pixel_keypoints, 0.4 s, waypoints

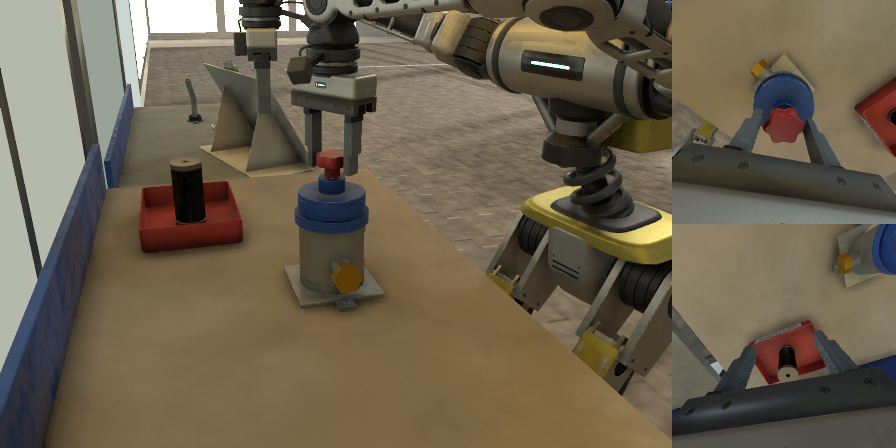R -121 -208 990, 0 92 38, 11 38 -92, 79. L -5 -86 802, -1 92 38, -75 -26 60, 56. Base. Camera 417, 1 -92 -38

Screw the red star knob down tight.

R425206500 L496273499469408464522403537 B500500500
